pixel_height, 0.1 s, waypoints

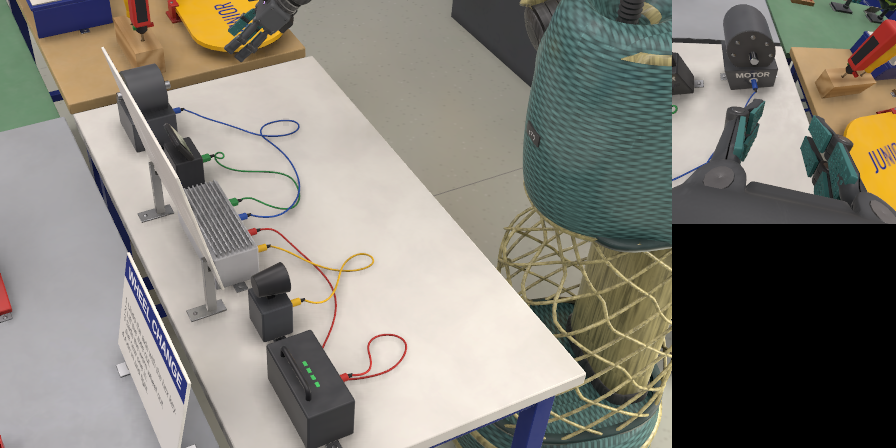R -200 1132 1874, -69 72 6, 4 -5 100, 60. Camera 1313, 1 67 74, 100 -2 0

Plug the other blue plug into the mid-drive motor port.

R245035191499502499500
